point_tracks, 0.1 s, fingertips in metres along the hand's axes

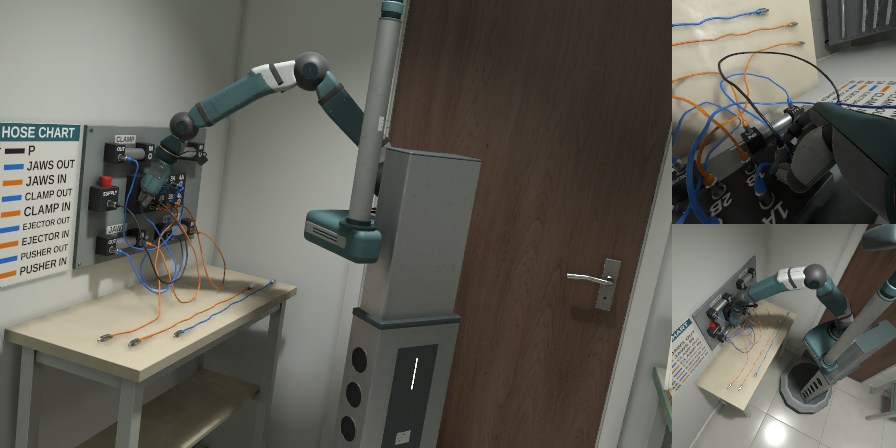R -512 -61 1825, -47 53 71, -31 65 -69, 0, tips 18 34 106, 19 57 108, 6 39 70. Base. Camera 602, 15 -97 -18
0: (157.8, 174.4, 1.740)
1: (147.3, 198.0, 1.832)
2: (143.5, 202.6, 1.818)
3 thumb: (0.018, 0.034, 0.106)
4 index: (0.019, 0.057, 0.108)
5 middle: (0.006, 0.039, 0.070)
base: (0.000, 0.000, 0.000)

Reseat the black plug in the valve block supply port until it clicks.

0: (157.7, 174.6, 1.740)
1: (147.1, 198.2, 1.832)
2: (143.4, 202.8, 1.818)
3 thumb: (0.020, 0.048, 0.099)
4 index: (0.021, 0.043, 0.099)
5 middle: (0.006, 0.037, 0.073)
